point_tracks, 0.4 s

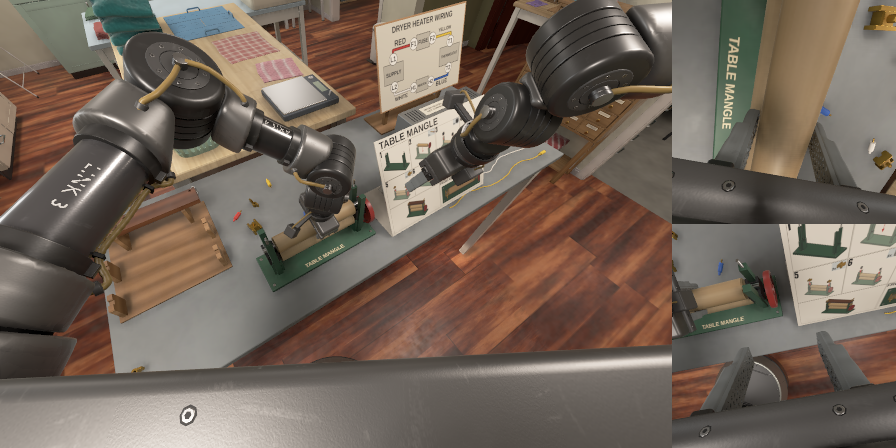R 183 -94 528, -23 21 95, 84 -45 30, 64. L -57 5 699, -17 31 93, -51 -84 19, 49. Base. Camera 694, 0 -56 -83
0: (465.7, 149.0, 0.414)
1: (408.7, 185.6, 0.515)
2: (438.9, 169.3, 0.541)
10: (318.9, 208.6, 0.587)
11: (307.7, 214.2, 0.705)
12: (320.1, 235.6, 0.692)
base: (0.000, 0.000, 0.000)

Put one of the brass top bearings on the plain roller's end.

0: (465.8, 149.1, 0.414)
1: (408.7, 185.6, 0.515)
2: (439.0, 169.3, 0.540)
10: (319.1, 208.0, 0.583)
11: (306.8, 212.0, 0.703)
12: (321.4, 237.0, 0.688)
